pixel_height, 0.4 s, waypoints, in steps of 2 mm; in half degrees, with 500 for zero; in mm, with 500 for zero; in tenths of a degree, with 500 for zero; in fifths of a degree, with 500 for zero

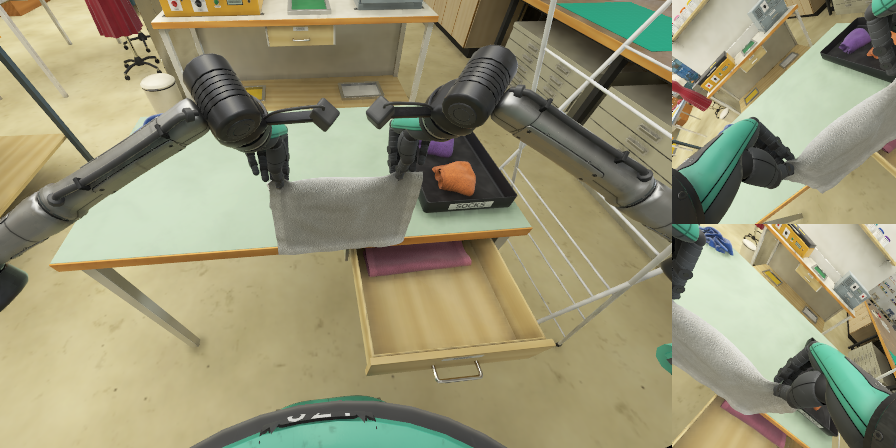R 117 337 396, 1 100 0, -22 1 98, 0, tips 16 39 125, 22 54 126, 6 52 126, -13 47 122, -28 49 110. L -96 338 375, 0 100 -1, -1 -1 -100, 0, tips 14 -36 125, 22 -50 126, 2 -49 125, -13 -47 122, -27 -49 109. Base. Head -6 49. Camera 1379, 1 78 62, 100 -1 0

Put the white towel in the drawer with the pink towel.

R399169521500500500500t505543476i496476488m499486492r500501500l500501500 L281176521500500500500t507457477i496524488m504511494r500499500l500500500 B500401501 E500500
